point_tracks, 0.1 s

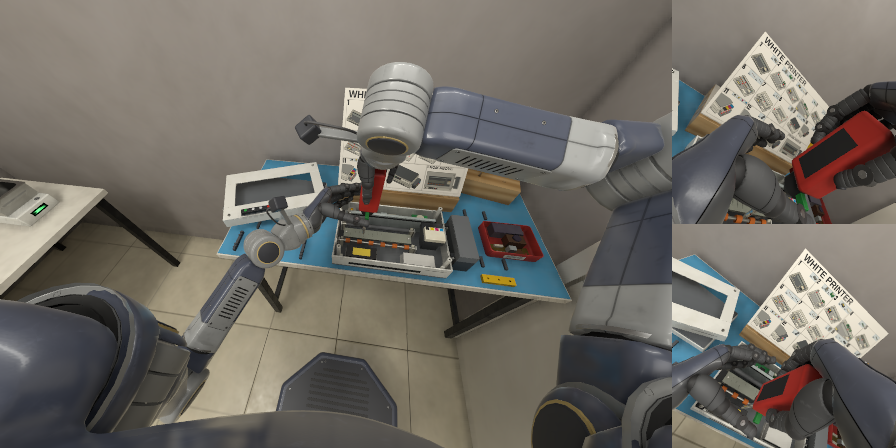R 65 -73 462, 2 62 78, 15 -77 61, 36, tips 15 20 124, 21 71 125, 4 71 125, -12 71 122, -28 67 109. L 59 -48 520, 100 2 7, 3 80 -60, 96, tips 15 12 123, 21 -101 126, 4 -106 126, -12 -107 122, -27 -101 104. Base. Camera 1431, 0 -60 -80
0: (373.1, 133.4, 0.369)
1: (365.6, 197.4, 0.445)
2: (367.3, 178.9, 0.480)
3: (0.015, 0.020, 0.124)
4: (0.021, 0.071, 0.125)
5: (0.004, 0.071, 0.125)
6: (-0.012, 0.071, 0.122)
7: (-0.028, 0.067, 0.109)
10: (308.3, 201.0, 0.511)
11: (363.0, 222.0, 0.485)
12: (358.0, 184.8, 0.555)
13: (0.015, 0.012, 0.123)
14: (0.021, -0.101, 0.126)
15: (0.004, -0.106, 0.126)
16: (-0.012, -0.107, 0.122)
17: (-0.027, -0.101, 0.104)
base: (0.000, 0.000, 0.000)

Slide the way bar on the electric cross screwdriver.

0: (372.5, 132.8, 0.367)
1: (365.4, 194.6, 0.448)
2: (366.6, 180.9, 0.474)
3: (0.015, 0.048, 0.116)
4: (0.020, 0.055, 0.121)
5: (0.004, 0.061, 0.122)
6: (-0.013, 0.068, 0.121)
10: (309.0, 198.2, 0.516)
11: (363.3, 218.7, 0.490)
12: (358.2, 182.4, 0.559)
14: (0.021, -0.105, 0.124)
17: (-0.028, -0.105, 0.102)
